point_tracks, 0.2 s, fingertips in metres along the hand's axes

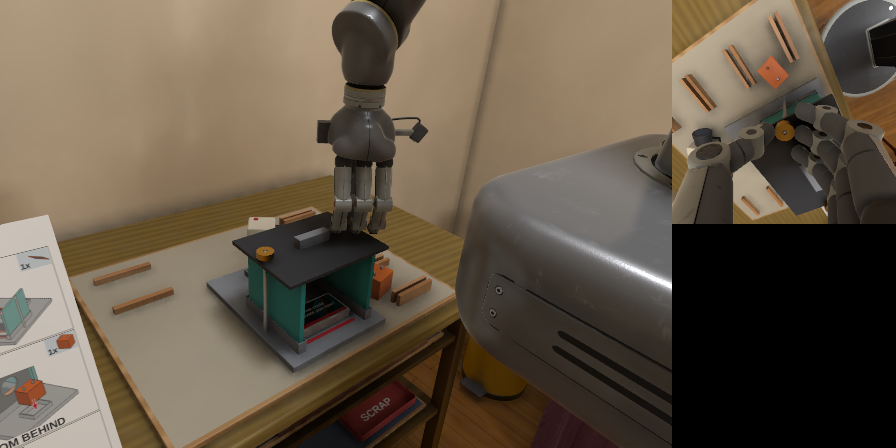R 27 -14 754, -7 89 45, 16 46 -87, 23, tips 0 -24 176, 30 21 178, 0 23 178, -30 22 178. Base. Camera 504, 7 -89 -45
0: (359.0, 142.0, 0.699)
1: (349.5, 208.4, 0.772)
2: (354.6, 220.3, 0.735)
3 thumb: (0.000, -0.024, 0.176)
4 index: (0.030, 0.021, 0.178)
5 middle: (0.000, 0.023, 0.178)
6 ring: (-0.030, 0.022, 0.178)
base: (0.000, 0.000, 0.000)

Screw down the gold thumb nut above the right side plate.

0: (359.2, 141.9, 0.699)
1: (353.5, 210.5, 0.766)
2: (350.9, 217.7, 0.742)
3 thumb: (0.000, -0.016, 0.173)
4 index: (0.030, 0.019, 0.177)
5 middle: (0.000, 0.020, 0.177)
6 ring: (-0.030, 0.019, 0.177)
